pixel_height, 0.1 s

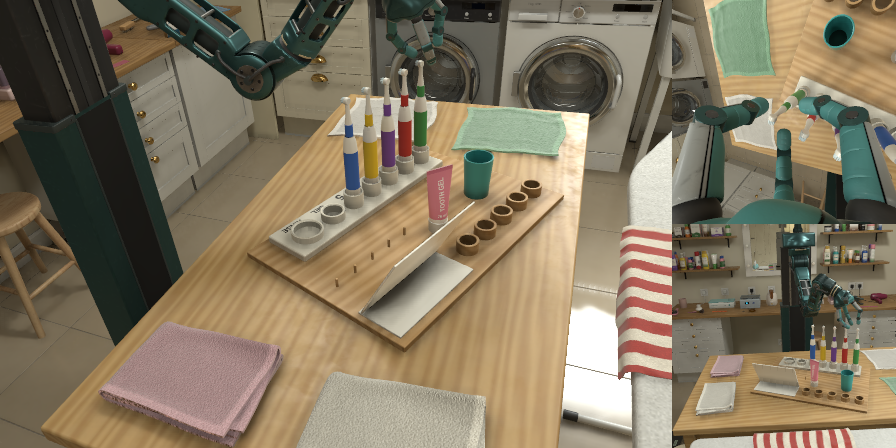R 144 347 1046, 33 91 25, -75 42 -51, 40, tips 0 -28 153, 24 14 153, -24 14 152. Base. Camera 635, -5 58 82, 100 8 0

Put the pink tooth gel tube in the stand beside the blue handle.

R429057287511514493501t500500500i500500500m500500500 B500500500
